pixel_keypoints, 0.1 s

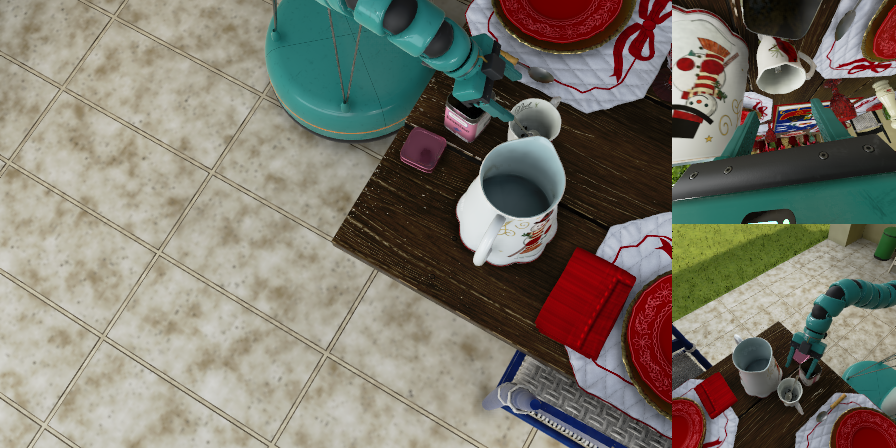R 307 -227 1380, 72 34 61, 24 -94 25, 70. Camera 1488, -9 -28 -96

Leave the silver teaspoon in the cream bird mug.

R622244477660328479670259479
